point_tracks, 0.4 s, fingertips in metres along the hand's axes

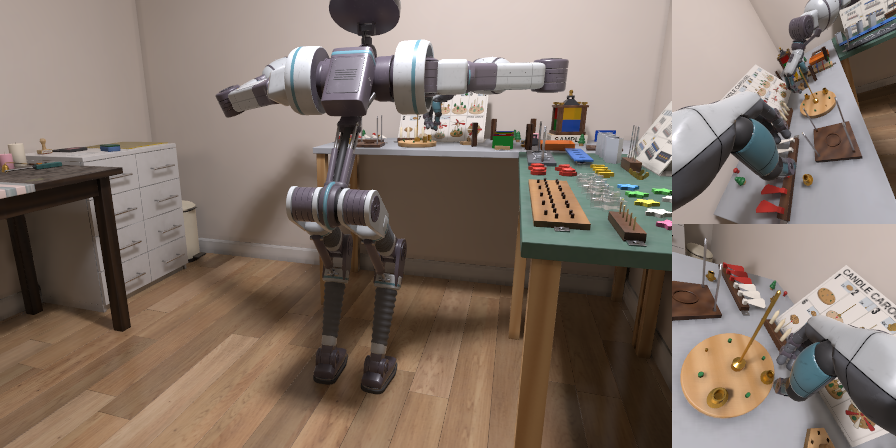R 448 -454 2192, -1 95 33, -34 -31 89, 25, tips 21 35 153, 34 81 154, 9 81 154. L 52 -575 2253, 22 95 24, -97 23 -1, 38, tips 21 -28 154, 34 -86 155, 9 -87 155. Base. Camera 1032, -2 -97 -26
0: (434.0, 98.0, 2.153)
1: (434.5, 125.4, 2.172)
2: (429.4, 124.2, 2.212)
3 thumb: (0.021, 0.035, 0.153)
4 index: (0.034, 0.081, 0.154)
5 middle: (0.009, 0.081, 0.154)
10: (340.5, 76.0, 2.224)
11: (340.1, 103.2, 2.252)
12: (351.9, 100.4, 2.253)
13 thumb: (0.021, -0.028, 0.154)
14 index: (0.034, -0.086, 0.155)
15 middle: (0.009, -0.087, 0.155)
base: (0.000, 0.000, 0.000)

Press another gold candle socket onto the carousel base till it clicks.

0: (447.1, 88.1, 2.170)
1: (447.7, 115.3, 2.184)
2: (443.0, 114.6, 2.227)
3 thumb: (0.021, 0.035, 0.154)
4 index: (0.034, 0.080, 0.154)
5 middle: (0.009, 0.082, 0.154)
10: (343.8, 89.5, 2.256)
11: (342.8, 115.8, 2.285)
12: (352.1, 114.3, 2.290)
13 thumb: (0.022, -0.038, 0.151)
14 index: (0.033, -0.079, 0.153)
15 middle: (0.009, -0.080, 0.153)
